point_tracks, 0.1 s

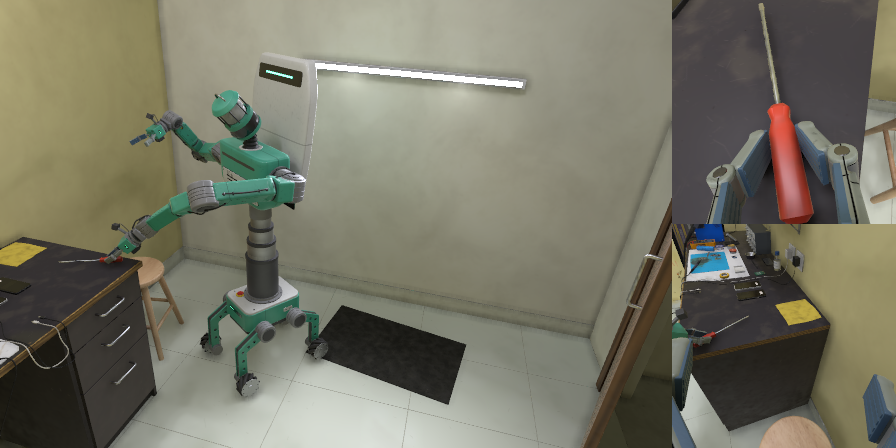R -919 -370 2129, -55 64 -53, -77 -15 62, 116. L -921 139 1865, -79 59 15, -17 -44 88, 22. Base. Camera 1018, 6 -90 -44
0: (156.6, 129.4, 2.192)
1: (144.4, 143.9, 2.087)
2: (129.6, 142.5, 2.171)
10: (129.9, 240.0, 1.847)
11: (109.8, 254.7, 1.884)
12: (107.0, 259.9, 1.847)
base: (0.000, 0.000, 0.000)

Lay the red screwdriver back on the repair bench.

0: (156.5, 129.4, 2.193)
1: (144.4, 143.9, 2.087)
2: (129.6, 142.5, 2.171)
10: (129.9, 240.6, 1.848)
11: (109.2, 256.6, 1.875)
12: (107.9, 259.1, 1.858)
